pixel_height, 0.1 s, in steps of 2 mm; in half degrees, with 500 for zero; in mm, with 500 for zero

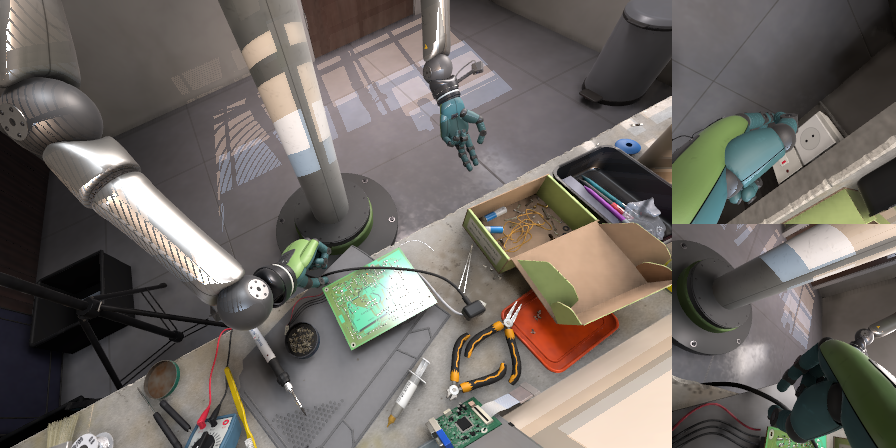R -130 560 237, 45 89 5, -9 -1 100, 8, tips 15 31 124, 16 64 126, 6 44 74, -10 40 66, -22 39 60. L 256 596 569, 32 -6 -95, -3 -100 5, 31, tips 49 -86 80, 24 -129 112, 4 -133 118, -9 -31 78, -18 -33 72. Camera 1150, -15 84 52, 98 18 0

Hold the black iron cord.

R323273292500500500500t500499500i500500500m500500499r500500500l500500500 L479142277500500500499t500500500i501500499m500500500r500500499l500500501
